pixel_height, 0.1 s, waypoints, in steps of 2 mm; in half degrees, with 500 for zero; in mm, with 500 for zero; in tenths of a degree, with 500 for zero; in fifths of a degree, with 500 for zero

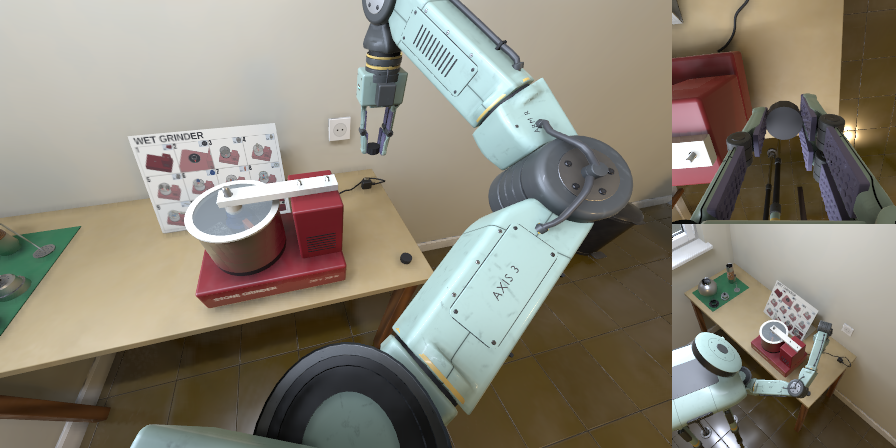R 87 256 494, 1 100 1, 99 -1 12, 29. Base. Head 8 47. Camera 1346, 0 73 68, 100 0 0

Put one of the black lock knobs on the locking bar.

R336158545500467501489 B499500500 E505497
